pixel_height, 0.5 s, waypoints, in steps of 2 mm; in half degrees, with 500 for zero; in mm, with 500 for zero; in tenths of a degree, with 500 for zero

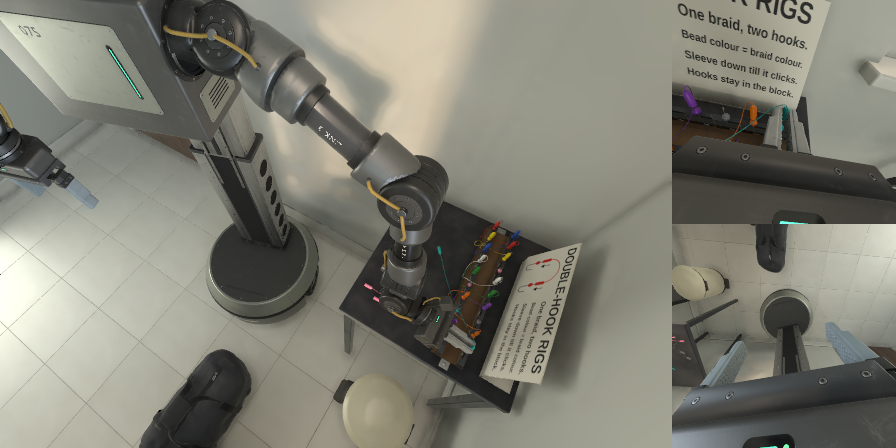R -532 500 355, 0 100 0, -97 0 25, 110. L 292 831 134, 80 34 -50, -53 -1 -85, 8. Base. Camera 1689, -2 87 49, 100 3 0

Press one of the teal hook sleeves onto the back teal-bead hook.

R062194594 L464345422500500500497 B500500500
